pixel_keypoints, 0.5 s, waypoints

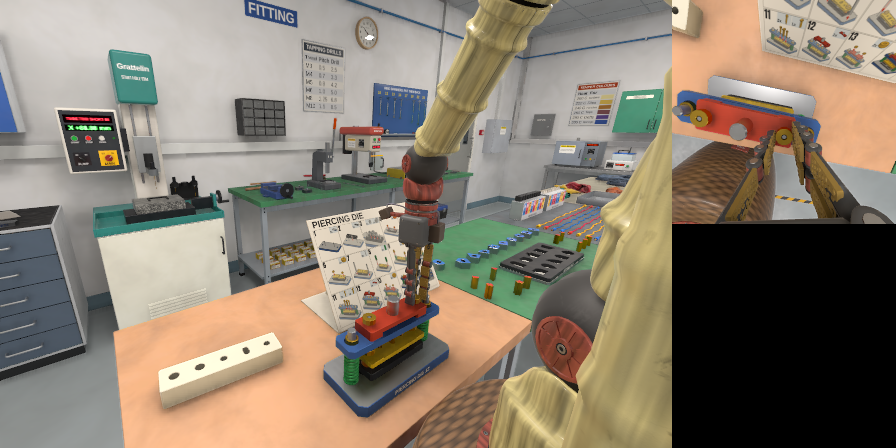R 171 149 659, 0 96 29, 62 -22 75, 26. Base. Camera 496, 1 -96 -29

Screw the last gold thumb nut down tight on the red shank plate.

R581524498574603515580599481 B500500500
